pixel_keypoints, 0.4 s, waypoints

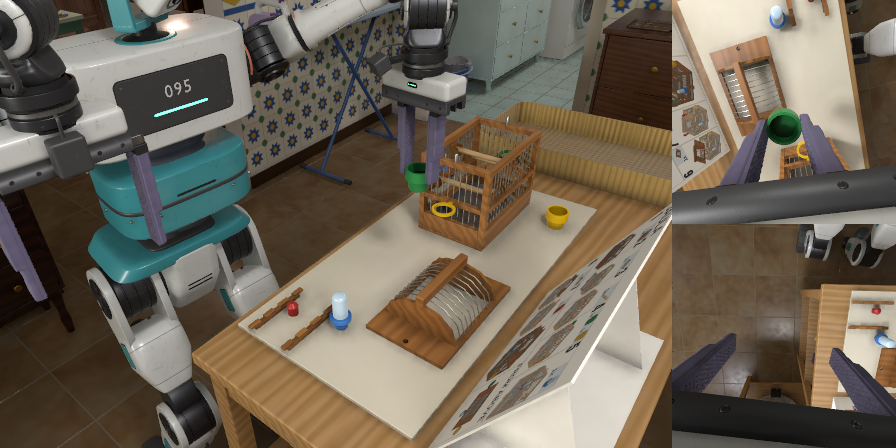R -267 38 603, 5 83 55, 74 -40 54, 128. L 139 -90 891, 5 84 54, -67 -38 64, 44. Base. Camera 670, -5 -83 -55

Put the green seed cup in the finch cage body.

R230407500197595500324509500 L634230587615326577642337587 B500500500
